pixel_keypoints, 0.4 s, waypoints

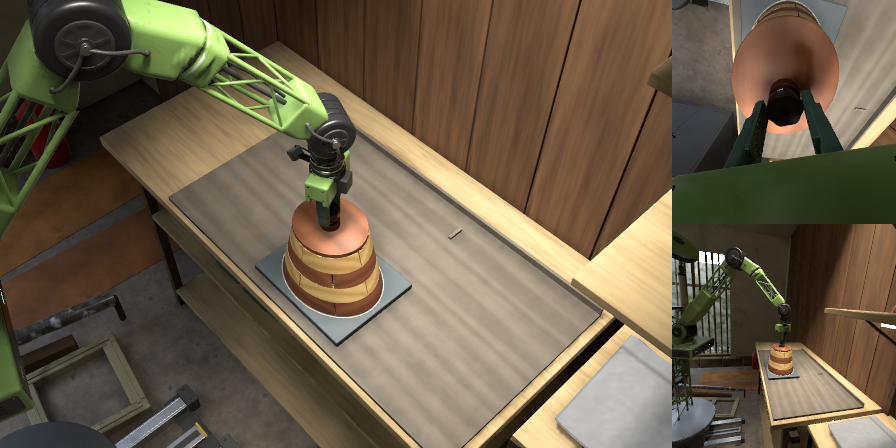R -13 -19 1501, 2 64 77, 39 -71 58, 43. Base. Camera 1372, -2 -64 -77

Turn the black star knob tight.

R491423500488496504497473497 B500500500
